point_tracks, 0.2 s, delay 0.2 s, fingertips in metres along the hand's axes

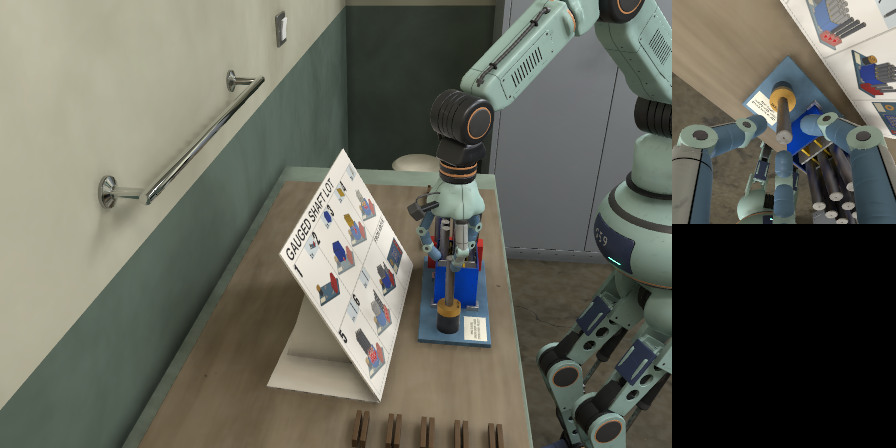R 200 55 1098, 2 88 48, -10 -47 88, 37, tips 0 -26 146, 23 13 146, -23 13 147. Base. Camera 750, -3 -88 -47
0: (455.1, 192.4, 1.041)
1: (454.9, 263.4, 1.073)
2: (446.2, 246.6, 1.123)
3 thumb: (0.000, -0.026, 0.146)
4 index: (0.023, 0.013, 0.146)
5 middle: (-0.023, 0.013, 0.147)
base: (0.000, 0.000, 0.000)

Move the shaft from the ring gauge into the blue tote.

0: (454.9, 194.0, 1.042)
1: (453.6, 262.9, 1.080)
2: (446.9, 249.9, 1.118)
3 thumb: (0.000, -0.020, 0.146)
4 index: (0.016, 0.010, 0.146)
5 middle: (-0.016, 0.010, 0.147)
